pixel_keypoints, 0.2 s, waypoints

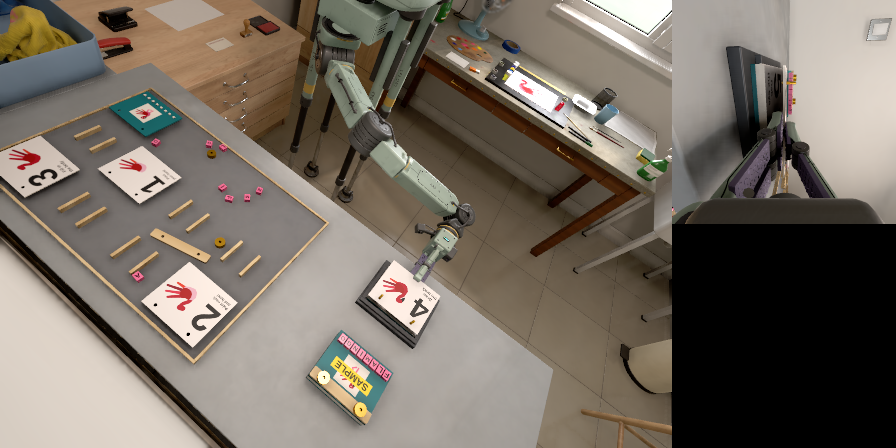R 218 139 874, -61 65 -45, 17 -44 -88, 1. Base. Camera 1554, 26 -54 -80

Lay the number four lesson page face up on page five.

R602530500578579505583574495 B500500500
